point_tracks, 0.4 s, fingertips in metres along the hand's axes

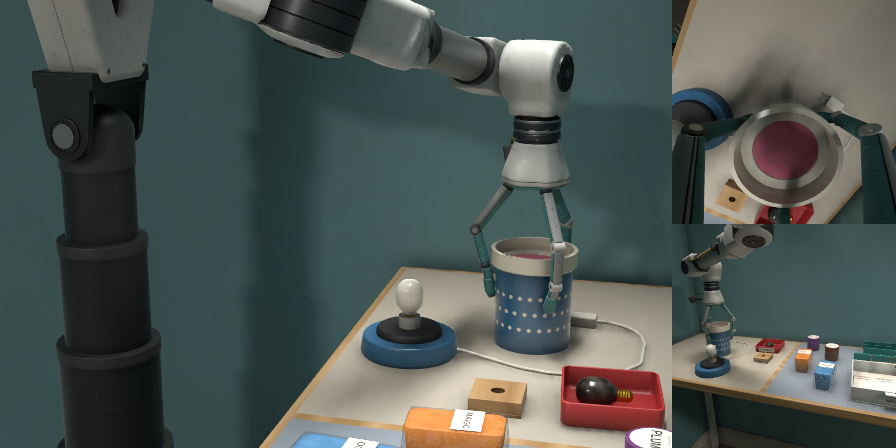R 259 90 1381, 1 97 25, 96 6 -28, 93, tips 0 -51 199, 48 28 199, -46 26 200. Base. Camera 505, -1 -97 -25
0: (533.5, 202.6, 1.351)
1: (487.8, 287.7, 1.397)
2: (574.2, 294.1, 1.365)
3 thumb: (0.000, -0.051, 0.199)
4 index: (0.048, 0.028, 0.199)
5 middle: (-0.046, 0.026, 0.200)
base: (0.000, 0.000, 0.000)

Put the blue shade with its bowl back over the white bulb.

0: (533.0, 144.9, 1.331)
1: (492.3, 233.4, 1.375)
2: (568.4, 238.0, 1.347)
3 thumb: (0.000, -0.030, 0.196)
4 index: (0.019, 0.011, 0.195)
5 middle: (-0.019, 0.011, 0.195)
